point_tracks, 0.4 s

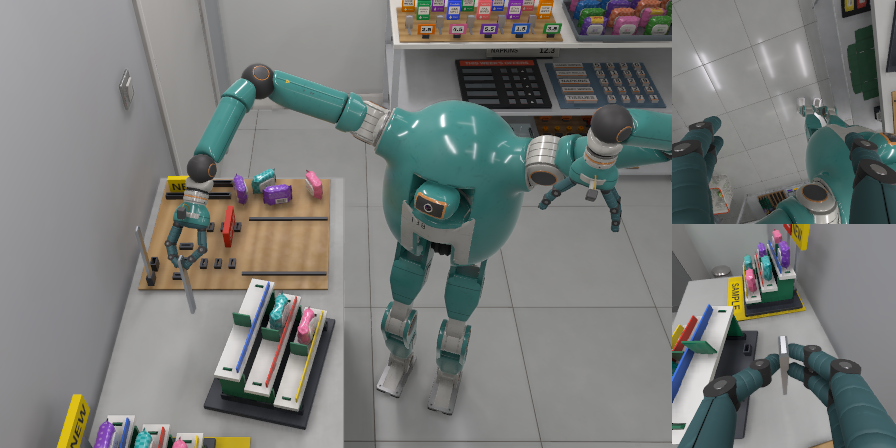R -375 94 1662, -19 98 -5, -98 -18 11, 3, tips 0 -11 145, 12 10 147, -12 10 147. L 510 -23 1417, 1 69 73, -93 -27 27, 126, tips 0 75 145, 12 -74 147, -12 -74 147. Base. Camera 1543, -1 -69 -73
0: (191.7, 213.2, 1.667)
1: (186.6, 262.0, 1.661)
2: (177.5, 260.2, 1.663)
3: (0.000, -0.011, 0.145)
4: (0.012, 0.010, 0.147)
5: (-0.012, 0.010, 0.147)
10: (594.2, 169.1, 1.329)
11: (543.7, 202.8, 1.436)
12: (615.1, 221.1, 1.397)
13: (0.000, 0.075, 0.145)
14: (0.012, -0.074, 0.147)
15: (-0.012, -0.074, 0.147)
base: (0.000, 0.000, 0.000)

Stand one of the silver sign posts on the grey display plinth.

0: (210.4, 244.3, 1.592)
1: (201.9, 295.1, 1.585)
2: (194.0, 293.0, 1.588)
3: (0.000, 0.002, 0.140)
4: (0.012, 0.000, 0.143)
5: (-0.012, 0.000, 0.142)
10: (594.3, 169.3, 1.329)
11: (543.8, 202.9, 1.436)
12: (615.1, 221.2, 1.397)
